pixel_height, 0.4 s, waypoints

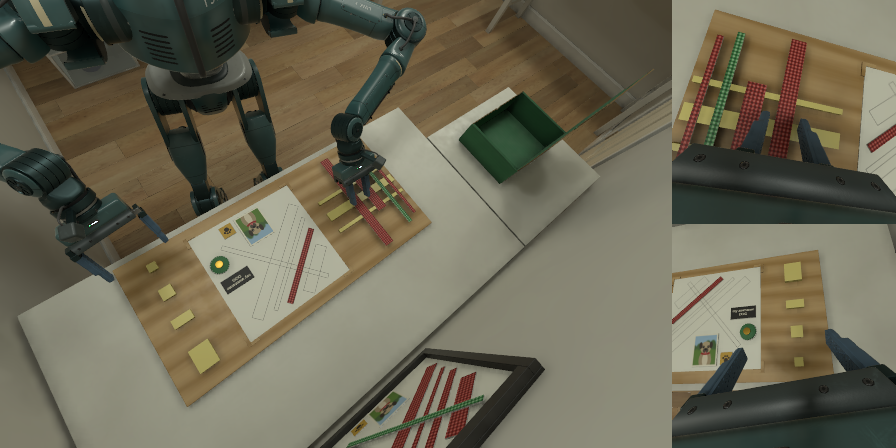R -317 646 153, 42 81 -42, -71 0 -71, 110. L 179 751 371, 33 83 -44, -80 -1 -60, 40. Base. Camera 802, 14 93 35, 99 -15 0

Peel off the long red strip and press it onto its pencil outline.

R135254156 L356198030500500499497 B500500500
